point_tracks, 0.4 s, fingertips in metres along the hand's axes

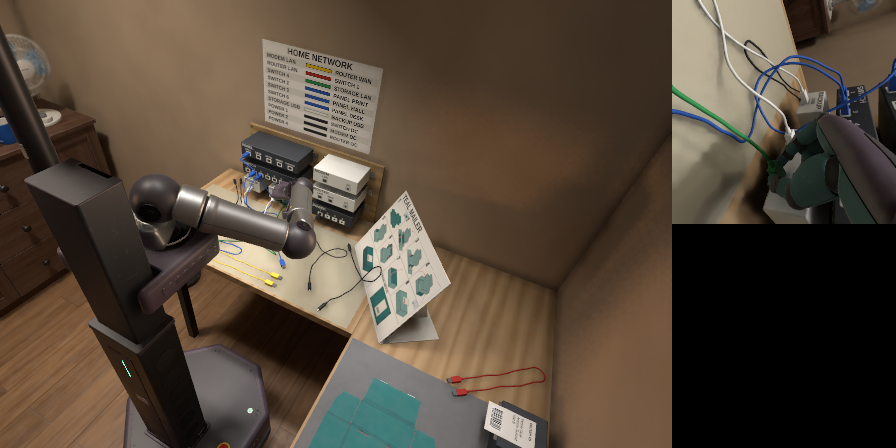R -202 -84 1521, 11 31 94, -91 -35 22, 3, tips 17 34 124, 17 59 125, 7 45 62, -10 43 56, -22 42 51. Base. Camera 997, 9 -76 -64
0: (277.0, 190.4, 1.408)
1: (287.2, 203.1, 1.519)
2: (282.2, 201.2, 1.524)
3 thumb: (0.017, 0.034, 0.124)
4 index: (0.017, 0.059, 0.125)
5 middle: (0.007, 0.045, 0.062)
6 ring: (-0.010, 0.043, 0.056)
7 little: (-0.022, 0.042, 0.051)
base: (0.000, 0.000, 0.000)

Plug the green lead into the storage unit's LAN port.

0: (279.4, 189.2, 1.416)
1: (288.9, 201.5, 1.527)
2: (284.5, 199.9, 1.531)
3 thumb: (0.019, 0.068, 0.107)
4 index: (0.022, 0.026, 0.107)
6 ring: (-0.011, 0.043, 0.056)
